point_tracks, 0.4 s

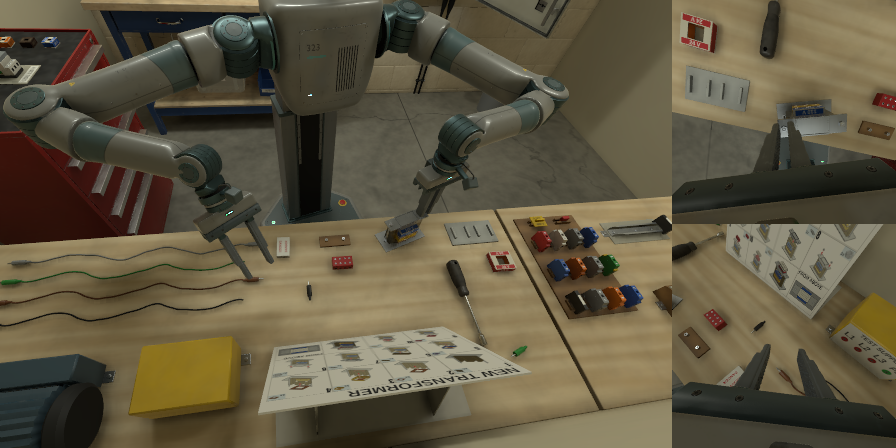R -184 98 729, 34 82 45, -72 54 -43, 50. L 248 -40 871, -7 58 82, -87 37 -33, 14. Base. Camera 775, 6 -57 -82
0: (232.0, 222.5, 0.675)
1: (269.1, 255.9, 0.744)
2: (244.4, 273.5, 0.714)
10: (437.4, 179.5, 0.773)
11: (418.4, 211.1, 0.865)
12: (427.8, 206.7, 0.877)
base: (0.000, 0.000, 0.000)

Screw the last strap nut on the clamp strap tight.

0: (231.9, 222.4, 0.674)
1: (269.1, 255.8, 0.744)
2: (244.4, 273.5, 0.714)
10: (437.3, 179.4, 0.773)
11: (419.2, 210.5, 0.866)
12: (426.7, 207.0, 0.875)
